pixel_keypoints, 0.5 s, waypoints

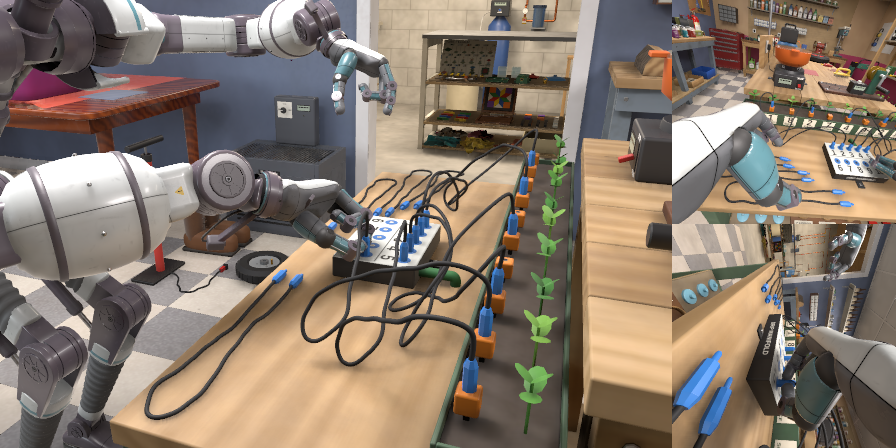R 50 35 894, 79 61 1, 38 -52 77, 0, tips 21 46 132, 27 71 136, 9 56 79. L 58 -241 1203, -6 95 -32, -100 -3 9, 50, tips 21 -9 153, 21 -106 154, 8 -54 93. Base. Camera 409, 0 -93 -37

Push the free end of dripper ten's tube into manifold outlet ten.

R471468499529546504534534503t503516493i503484491m500500500 L530250500512324500543325500t501500500i500500500m500500500 B500500500
